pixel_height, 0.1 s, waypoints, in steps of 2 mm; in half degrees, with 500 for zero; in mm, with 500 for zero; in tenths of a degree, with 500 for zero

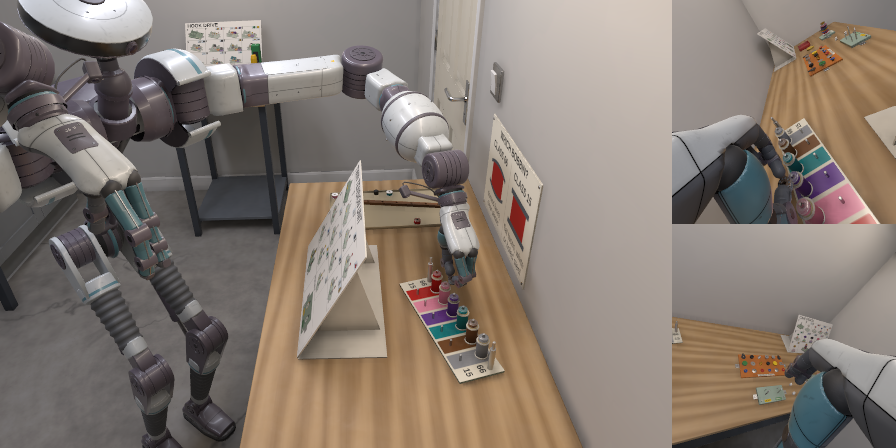R -295 374 576, 0 100 0, 77 0 -64, 119, tips 21 -14 152, 30 130 154, 6 130 155. L 237 755 947, 1 100 -5, -27 5 96, 3, tips 24 -40 133, 27 -74 135, 9 -55 83. Base. Camera 1643, -2 53 85, 100 4 0

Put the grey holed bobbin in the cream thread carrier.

R123239635500500500500i500500500m500500500 L456286444499505500497t500497499i500502499m500500500 B500500500
